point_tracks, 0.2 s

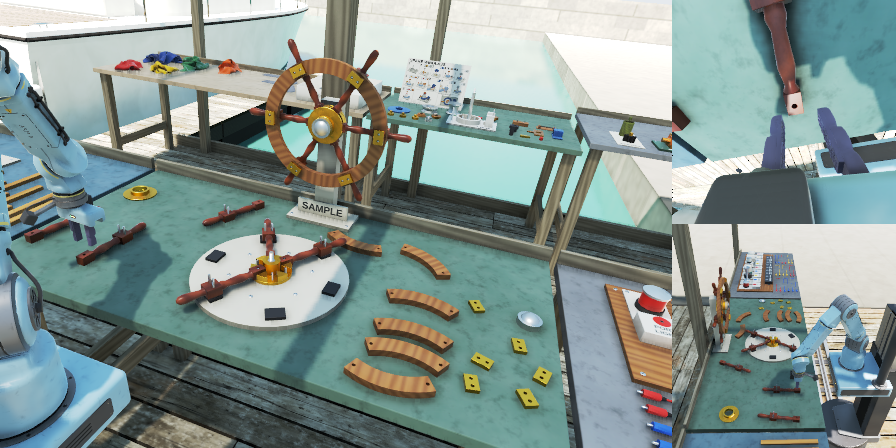R -611 29 1072, -7 87 48, 92 25 -32, 34. Base. Camera 651, 8 -87 -48
0: (67.4, 189.1, 1.014)
1: (70.1, 232.1, 1.081)
2: (86.8, 237.9, 1.064)
base: (0.000, 0.000, 0.000)

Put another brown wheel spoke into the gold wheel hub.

0: (67.1, 190.2, 1.016)
1: (69.7, 233.0, 1.082)
2: (86.4, 238.9, 1.065)
